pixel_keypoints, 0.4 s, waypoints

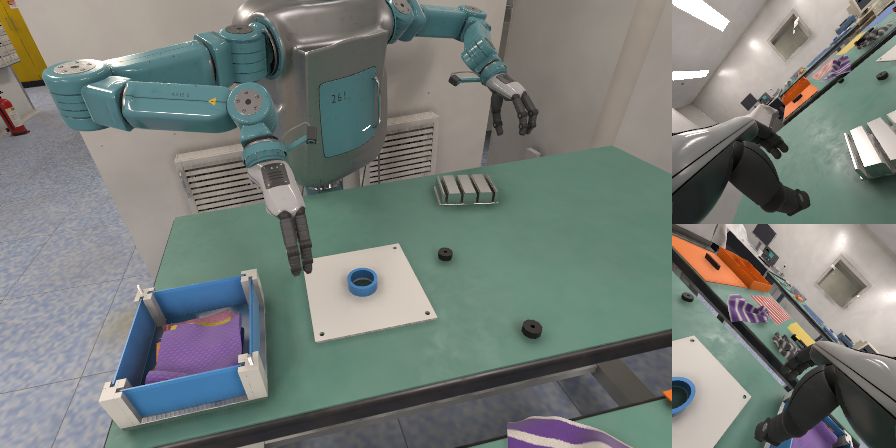R -60 40 572, 12 88 46, 27 42 -87, 75, tips 15 2 124, 21 91 126, 4 91 125. L 433 -233 918, 21 94 28, -34 -20 92, 61, tips 15 -9 125, 21 -85 125, 4 -85 125. Base. Camera 503, -8 -81 -57

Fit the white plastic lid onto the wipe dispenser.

R521450617515515617535565639t500500500i500500500m500500500 L669282500660359504687357496t500500500i500500500m500500500 B500500500
